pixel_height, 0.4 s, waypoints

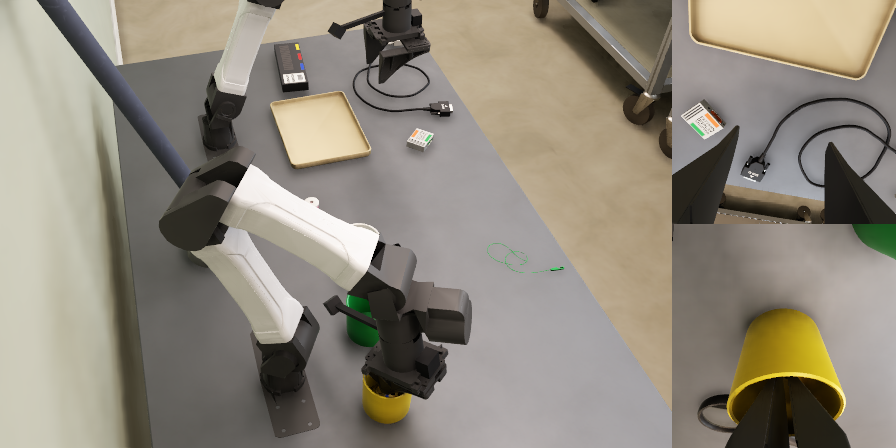R 75 933 575, 17 98 -13, 59 1 81, 6. L 83 853 1282, 3 100 -1, -28 2 96, 75. Camera 977, 0 72 70, 100 0 0

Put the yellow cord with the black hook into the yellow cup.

R385385044500500500513 L374068124
